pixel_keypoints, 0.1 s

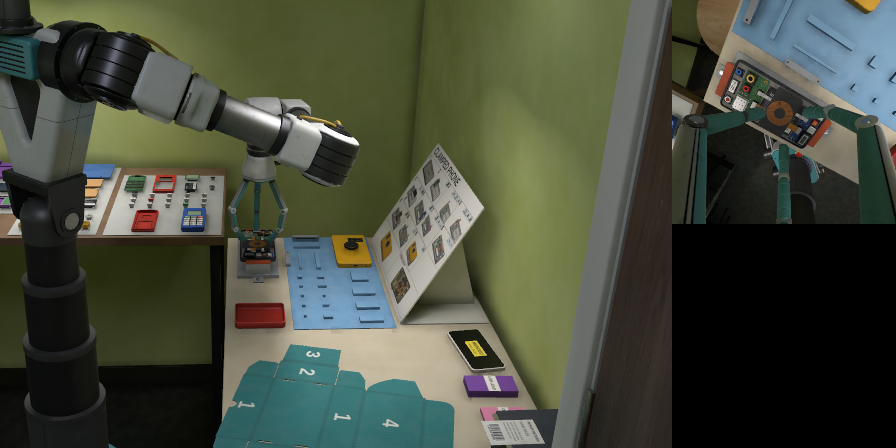R -185 22 1952, -7 89 44, 10 45 -89, 59, tips 0 -36 199, 31 18 199, -31 18 200. Base. Camera 1677, 4 -92 -39

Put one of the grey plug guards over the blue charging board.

R424441500421498501423523498t500497500i503502500m498501500 B500500500
